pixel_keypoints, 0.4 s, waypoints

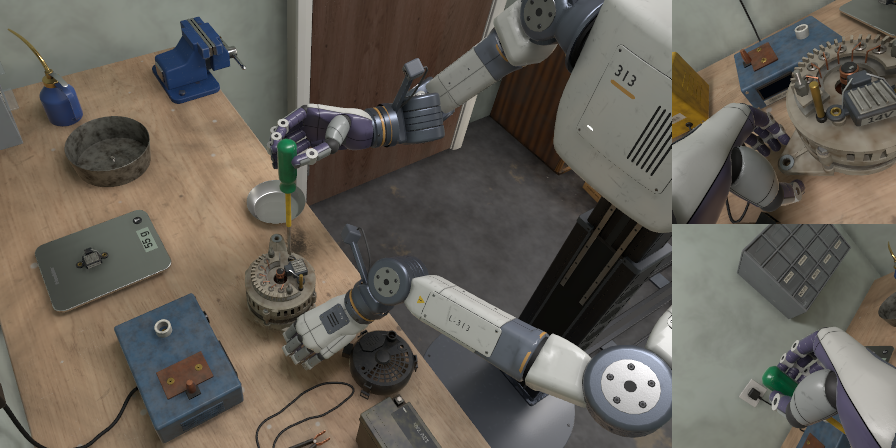R -64 -95 780, -55 65 -53, -83 -48 27, 19, tips 15 33 123, 21 67 125, 4 67 125, -14 66 123, -28 64 109. L -44 189 962, -20 42 88, 86 -36 37, 44, tips 15 -17 124, 21 -76 125, 4 -76 125, -12 -76 122, -28 -79 109. Base. Camera 914, 6 -64 -77

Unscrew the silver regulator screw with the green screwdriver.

R477319516463402512446397500t501525489i500486496m500491497r501495499 L486634500488652499458675501t500500500m500499500r500500500l500500500 B500500500
